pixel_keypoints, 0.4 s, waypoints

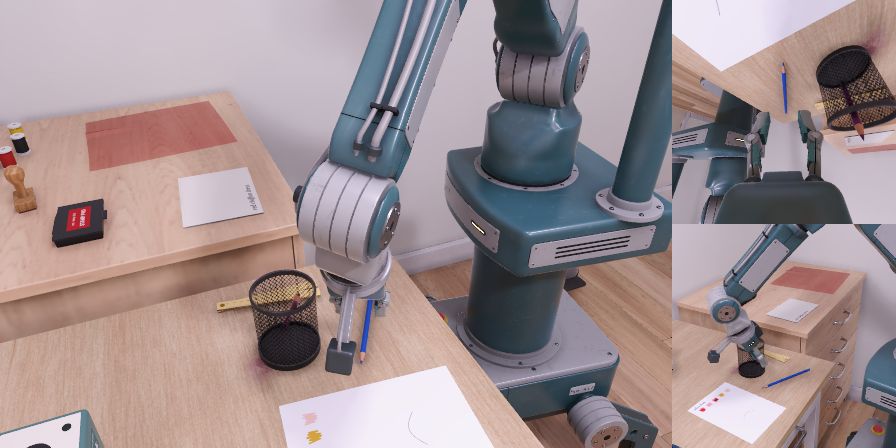R 28 93 600, 9 52 85, -99 -5 14, 32. Camera 506, -4 -84 -53

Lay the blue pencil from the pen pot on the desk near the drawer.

R515522467546604472499600473
